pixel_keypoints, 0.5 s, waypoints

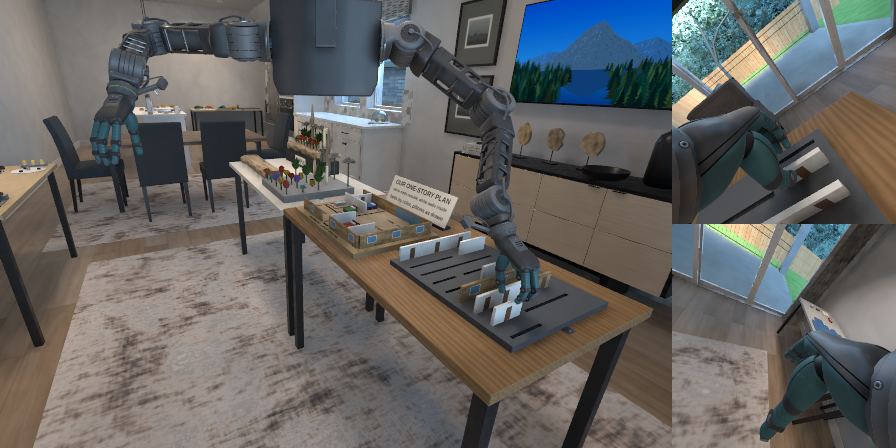R -503 -167 826, -2 93 37, 1 37 -93, 96, tips 15 -12 123, 21 106 124, 4 106 125, -13 107 122. L 421 165 825, 1 95 33, -46 -28 84, 33, tips 15 -23 124, 24 -71 125, 6 -71 125, -10 -40 66. Base. Camera 1366, 2 -93 -37

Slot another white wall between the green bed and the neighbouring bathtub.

R280316500 L678551516664614505677625523t500492500i500508500m500510500r500500500 B500500500
